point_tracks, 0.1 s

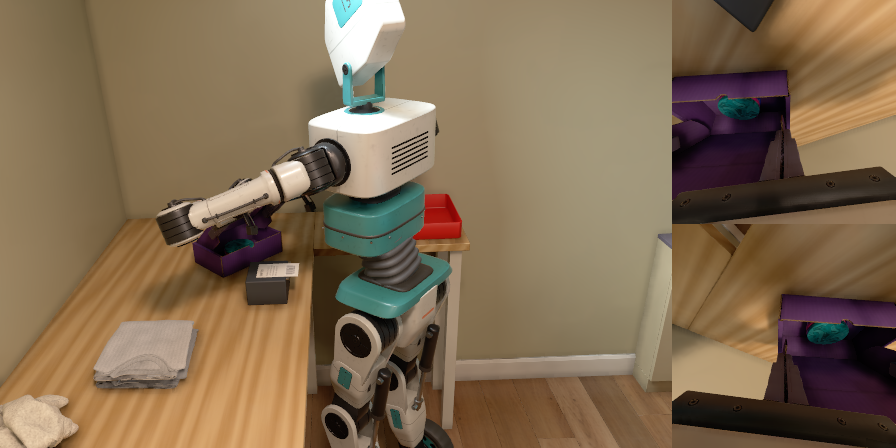R -217 -35 1916, -49 43 76, -74 25 -62, 2. L -360 28 1785, -50 43 76, -66 38 -65, 2. Base. Camera 873, -4 -91 -41
0: (282.8, 194.4, 1.825)
1: (269.5, 211.1, 1.923)
2: (263.9, 212.8, 1.910)
10: (227.9, 214.7, 1.694)
11: (210.3, 233.9, 1.778)
12: (216.1, 231.0, 1.792)
base: (0.000, 0.000, 0.000)

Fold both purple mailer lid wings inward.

0: (287.0, 202.8, 1.825)
1: (271.2, 215.5, 1.923)
2: (266.0, 217.1, 1.910)
10: (231.9, 223.9, 1.694)
11: (212.3, 238.6, 1.780)
12: (217.7, 236.1, 1.793)
